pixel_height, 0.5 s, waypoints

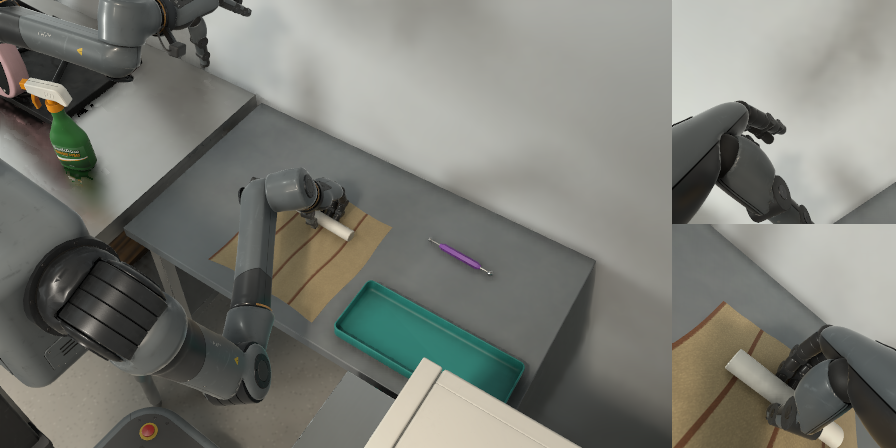R -38 1115 910, 0 100 0, 56 0 83, 19, tips 17 27 123, 25 63 124, 6 63 124, -14 62 121. L -208 752 1040, 28 90 35, -55 44 -71, 96, tips 17 13 122, 29 -106 123, 6 -107 125, -18 -107 121. Base. Camera 1131, 0 78 62, 100 0 0

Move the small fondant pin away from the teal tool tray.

R319215019500500500518t500491500i501512500m500514500r499511500 L222033379t500500500m500500500r500500500 B500500500
